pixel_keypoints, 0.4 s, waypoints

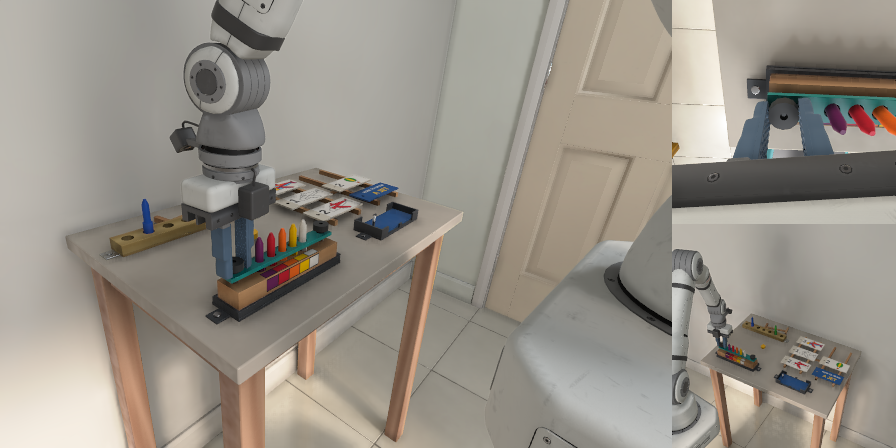R -132 50 508, -8 91 41, 50 -32 80, 24. Base. Camera 1090, 7 -91 -41

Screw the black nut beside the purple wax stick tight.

R395422500382555529413555471
